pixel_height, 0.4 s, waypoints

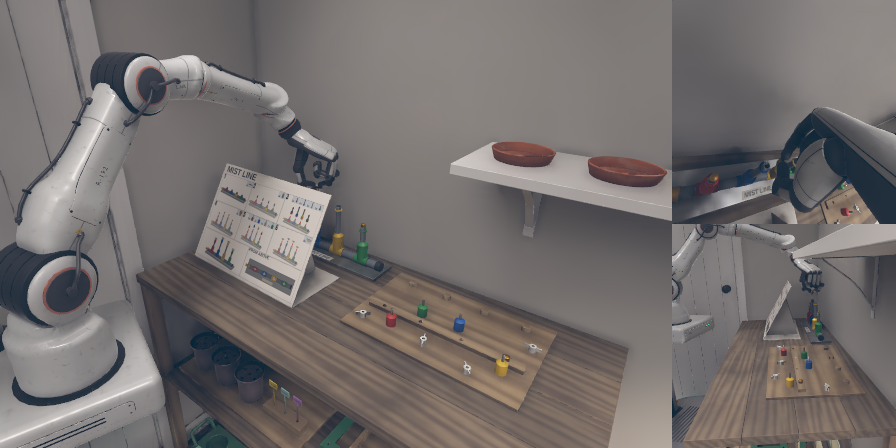R -49 428 1186, 0 100 0, 96 0 27, 0, tips 25 52 155, 26 80 157, 9 63 92, -15 60 82, -31 59 75. Base. Camera 639, 1 41 91, 100 -2 0

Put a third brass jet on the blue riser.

R316190206504500501501t501504498i501496498m500500501r500500500l501500500 B500500500
